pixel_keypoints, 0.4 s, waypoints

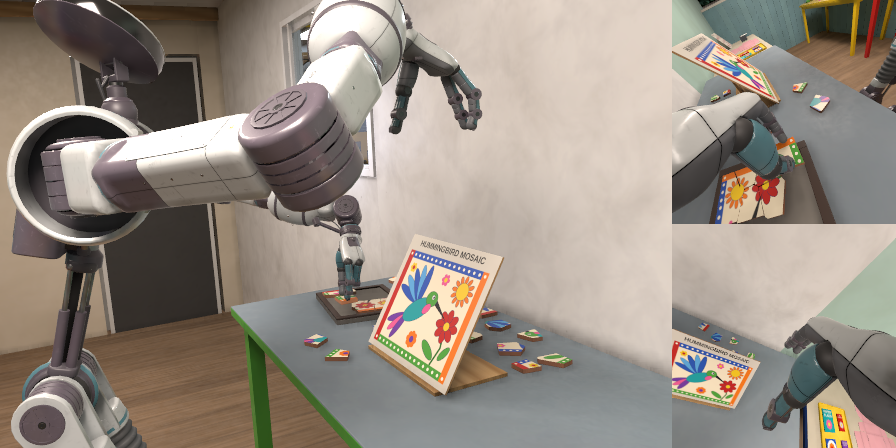R 179 -189 1037, 6 98 16, 97 -10 23, 119, tips 21 -14 152, 30 130 154, 6 130 155. L 28 196 1615, -11 99 9, -32 -13 94, 15, tips 21 -33 154, 24 -83 155, 9 -55 79. Base. Camera 538, -6 -99 -16

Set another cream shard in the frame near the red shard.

R592248500 L514546505508605503510608511t502481495i502517495m500500500 B500500500
